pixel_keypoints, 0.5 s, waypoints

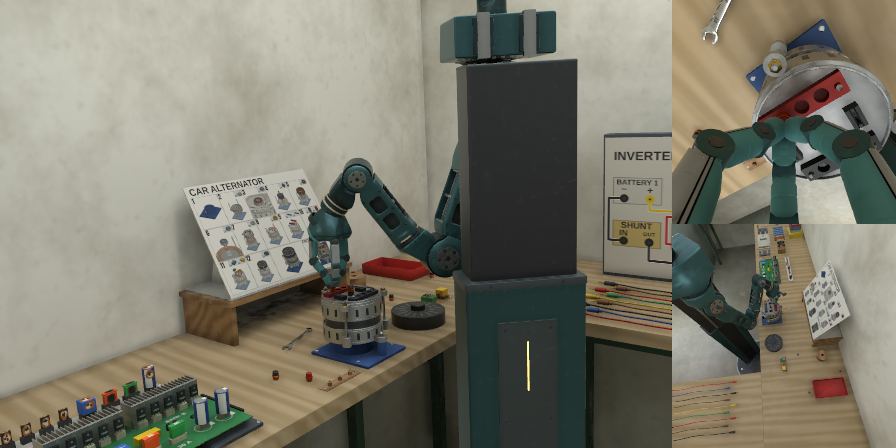R -8 123 1483, 6 98 17, 96 -1 -28, 0, tips 0 -7 153, 7 4 153, -7 4 153. Base. Camera 552, -6 -98 -18

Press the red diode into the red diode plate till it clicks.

R492511503477588508513589497t500539466i456474447m545474446 B500500500
